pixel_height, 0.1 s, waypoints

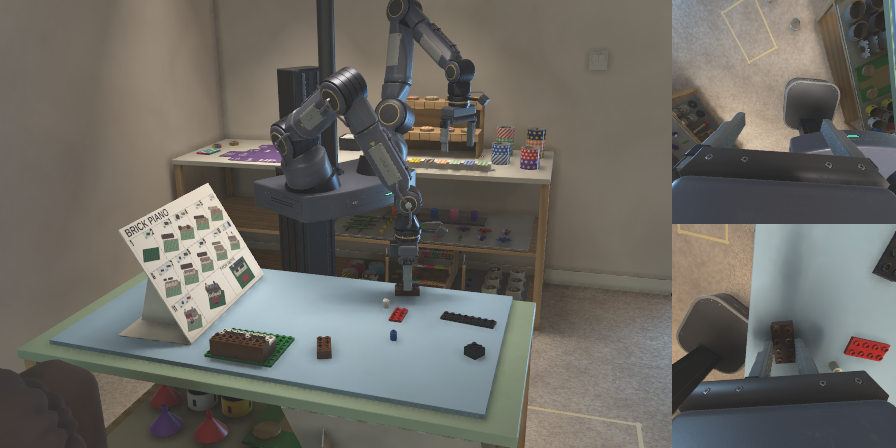R 166 676 1566, 0 100 0, -6 0 -100, 31. L 364 402 1988, 0 100 0, -76 0 -65, 110. Base. Camera 719, -1 31 95, 100 3 0

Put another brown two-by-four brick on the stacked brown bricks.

R406282043500501500483 L457144317500500500500 B499500500
